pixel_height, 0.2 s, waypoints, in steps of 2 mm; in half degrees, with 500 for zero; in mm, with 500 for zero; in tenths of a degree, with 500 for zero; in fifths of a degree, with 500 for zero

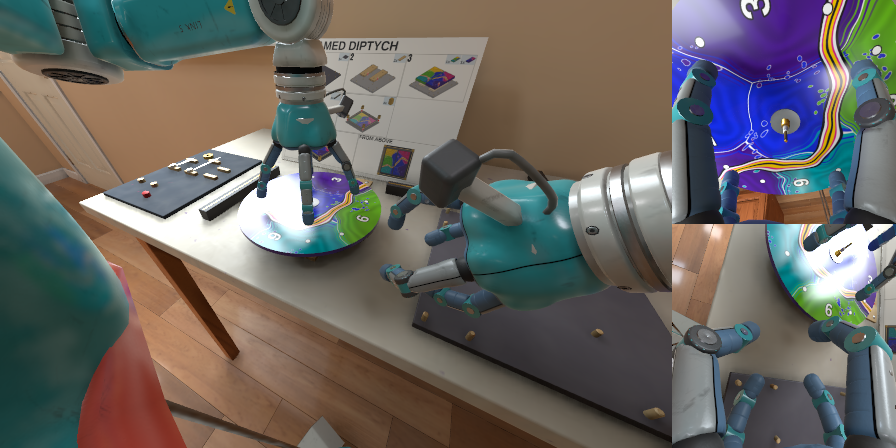R 79 165 156, -43 71 55, 78 -1 63, 56, tips 0 -35 123, 35 0 123, 0 35 123, -35 0 123. L -43 181 310, -1 100 -1, 100 1 9, 126, tips 0 73 123, 73 0 123, 0 -73 123, -73 0 123. Base. Head 42 39. Camera 1107, 0 63 78, 100 0 0

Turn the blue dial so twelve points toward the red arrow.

R414253471500500500499t500499500i500500500m500500500r500500500 L309195457500500500500i500500500m500500500r500500500 E499500
